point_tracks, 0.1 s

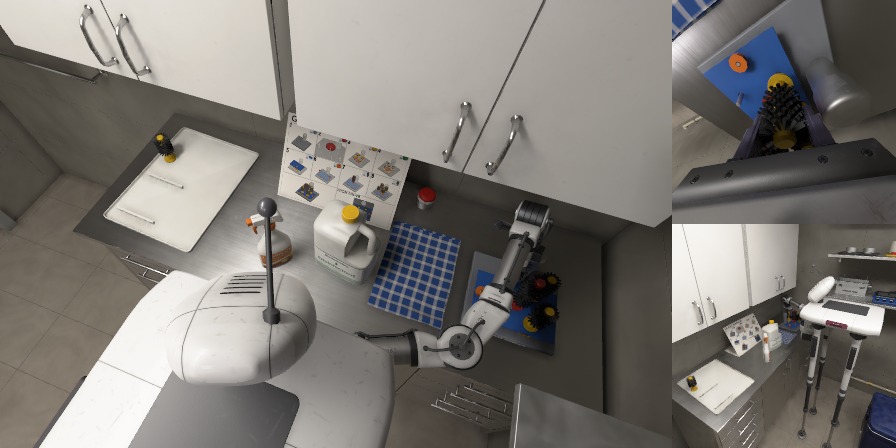R 513 128 1068, 21 66 72, 58 -68 45, 51. Base. Camera 1124, 3 -53 -85
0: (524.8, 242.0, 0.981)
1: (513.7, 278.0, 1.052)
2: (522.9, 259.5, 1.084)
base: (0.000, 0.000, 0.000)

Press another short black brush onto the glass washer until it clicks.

0: (524.0, 242.9, 0.987)
1: (513.6, 277.1, 1.061)
2: (521.5, 261.4, 1.087)
